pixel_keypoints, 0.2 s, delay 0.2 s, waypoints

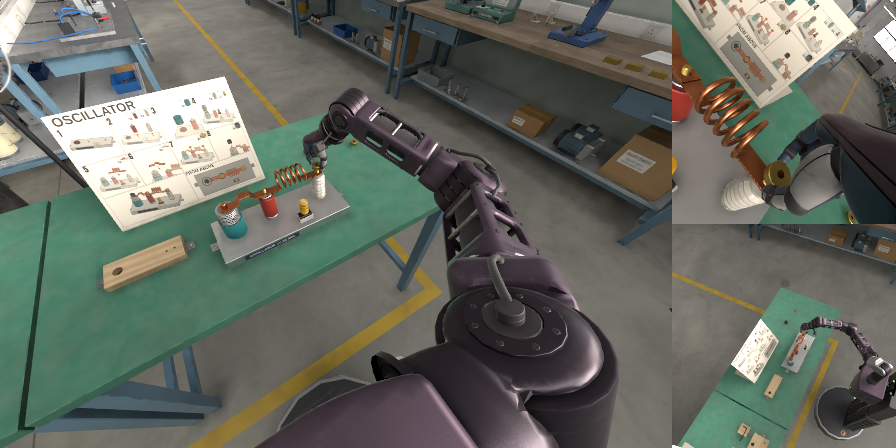R -51 -155 656, 1 61 79, -71 -55 43, 13, tips 13 21 105, 13 58 105, 5 37 56, -8 35 49, -18 34 45. Base. Head -32 52. Camera 1406, 0 -61 -79

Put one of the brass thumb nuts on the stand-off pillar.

R476351513482416515477411507t501505499i501494499m500500501r500500500l499500499 B500500500
